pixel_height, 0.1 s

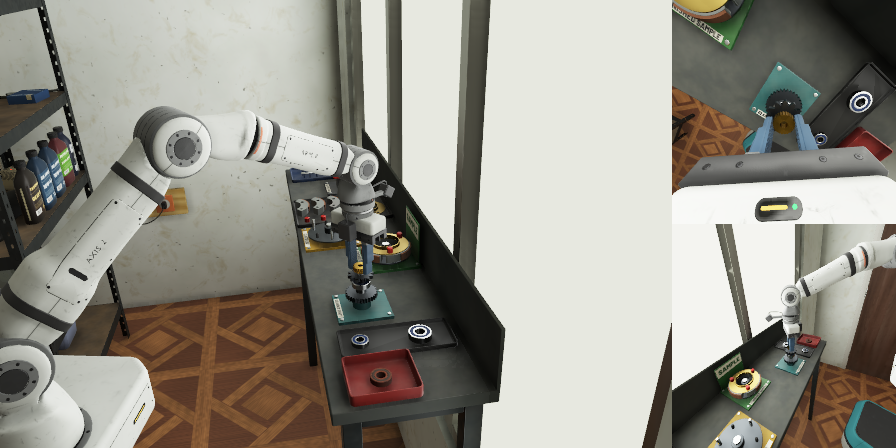R 18 591 1047, 0 100 0, 74 0 -67, 30. Camera 700, -2 43 90, 100 5 0

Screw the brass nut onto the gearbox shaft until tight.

R359265108500500500511
